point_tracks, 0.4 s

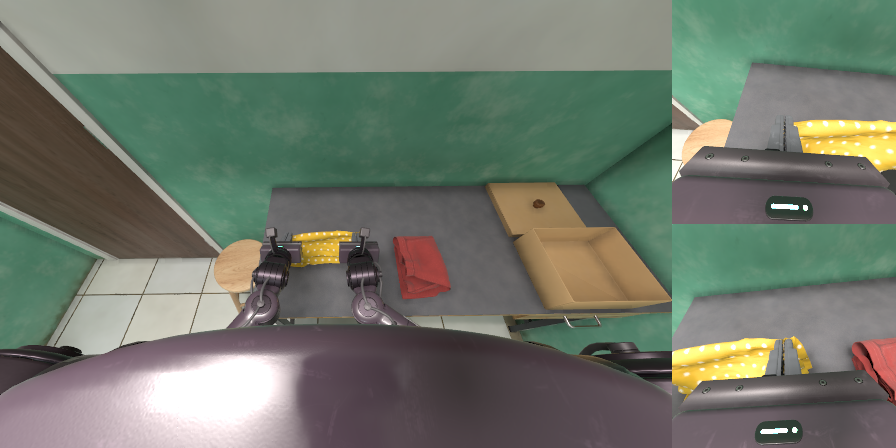R 65 41 729, 0 -41 91, 100 0 0, 2. L -155 41 728, 0 -41 91, 100 -1 0, 1. Base. Head 0 58. Camera 772, 0 -53 -85
0: (358.3, 255.7, 0.619)
1: (351.6, 235.7, 0.729)
2: (358.3, 235.7, 0.729)
10: (279.2, 255.7, 0.619)
11: (290.7, 235.5, 0.728)
12: (284.2, 235.5, 0.728)
base: (0.000, 0.000, 0.000)
head: (0.000, 1.013)

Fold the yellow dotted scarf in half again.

0: (357.0, 243.7, 0.654)
1: (350.8, 231.6, 0.770)
2: (356.6, 231.5, 0.770)
10: (282.3, 243.7, 0.653)
11: (293.0, 231.2, 0.769)
12: (287.2, 231.2, 0.769)
